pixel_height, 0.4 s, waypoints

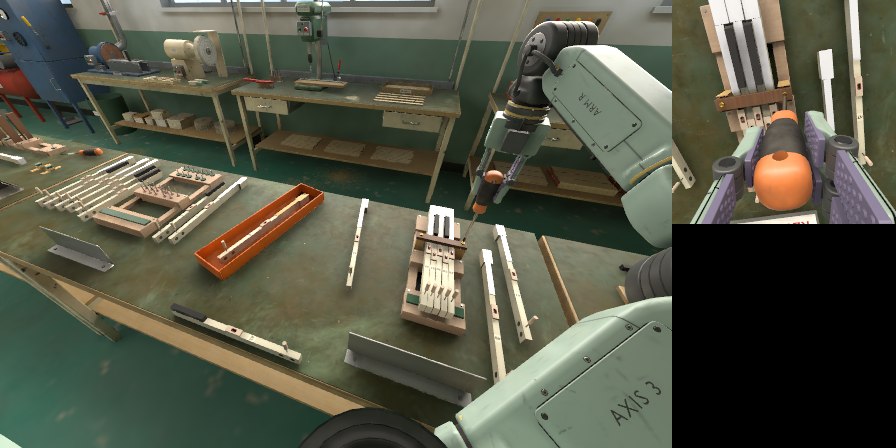R 330 292 454, 0 100 0, 87 0 -49, 32. Base. Camera 539, 0 66 76, 100 0 0

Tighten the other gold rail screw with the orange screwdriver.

R488188247500390500490 B500500500
